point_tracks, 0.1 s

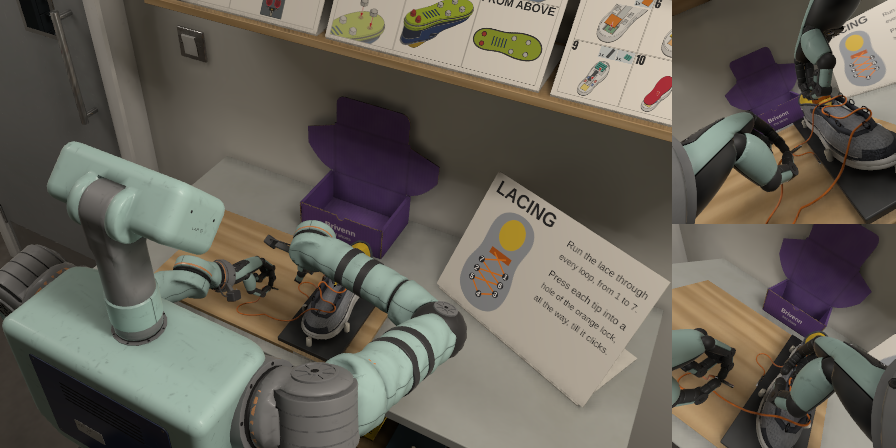R -68 110 1412, -35 70 63, 46 -46 76, 1, tips 15 29 90, 15 49 91, 6 37 62. L -139 135 1443, 50 62 61, -42 78 -45, 0, tips 15 -32 91, 16 -44 92, 5 -38 52. Base. Camera 1150, 0 -76 -65
0: (321.3, 236.4, 1.336)
1: (299.6, 278.6, 1.404)
2: (304.6, 273.4, 1.420)
3: (0.015, 0.029, 0.090)
4: (0.015, 0.049, 0.091)
5: (0.006, 0.037, 0.062)
10: (236.7, 253.2, 1.370)
11: (267.6, 290.6, 1.438)
12: (272.0, 282.8, 1.448)
13: (0.015, -0.032, 0.091)
14: (0.016, -0.044, 0.092)
15: (0.005, -0.038, 0.052)
base: (0.000, 0.000, 0.000)

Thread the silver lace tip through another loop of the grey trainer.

0: (321.9, 244.6, 1.323)
1: (306.7, 287.0, 1.397)
2: (311.5, 281.0, 1.411)
3: (0.015, 0.030, 0.090)
4: (0.015, 0.048, 0.091)
10: (241.4, 261.5, 1.363)
11: (274.9, 295.5, 1.434)
12: (278.8, 287.3, 1.442)
13: (0.015, -0.038, 0.088)
14: (0.017, -0.039, 0.088)
